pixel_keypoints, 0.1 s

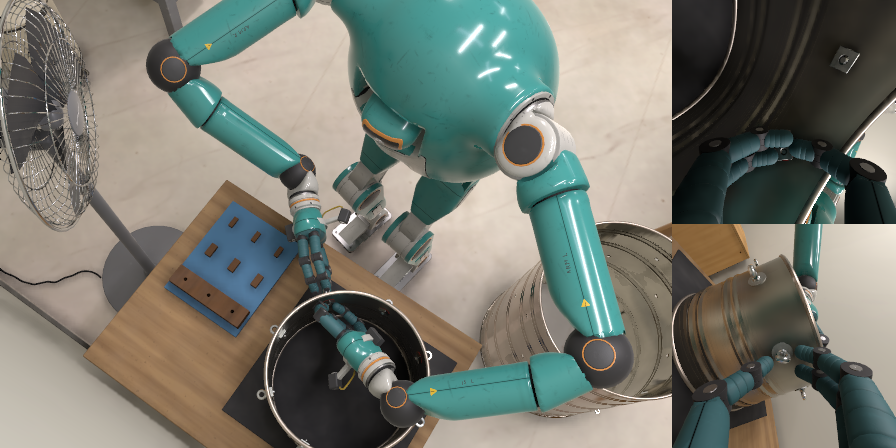R -24 113 1153, 22 91 -35, -26 -29 -92, 23, tips 0 -20 146, 12 20 147, -12 19 147. L -19 149 1144, -53 -57 63, -54 -35 -76, 3, tips 0 13 130, 12 0 127, -12 -13 131. Base. Camera 1253, 4 -36 -93

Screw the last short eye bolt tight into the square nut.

R472501498484594494487586503t500504500i500496500m500495500 L525689501486619502491623499t500491494i500499500m500512494 B500500500
